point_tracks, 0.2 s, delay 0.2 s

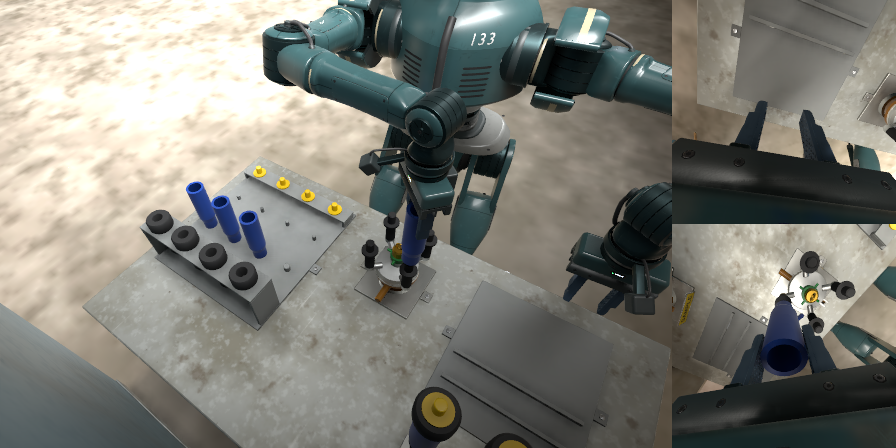R 139 -5 668, 5 63 78, -19 -76 63, 43. L 405 122 634, 5 64 76, -86 -37 36, 40. Base. Camera 1537, -5 -64 -77
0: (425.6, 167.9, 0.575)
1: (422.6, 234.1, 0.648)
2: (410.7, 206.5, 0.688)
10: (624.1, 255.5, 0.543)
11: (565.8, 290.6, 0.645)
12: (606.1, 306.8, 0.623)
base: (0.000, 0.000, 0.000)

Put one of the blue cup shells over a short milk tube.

0: (422.4, 175.1, 0.586)
1: (420.1, 238.2, 0.661)
2: (409.6, 213.5, 0.697)
10: (624.2, 255.5, 0.543)
11: (565.9, 290.6, 0.645)
12: (606.2, 306.8, 0.623)
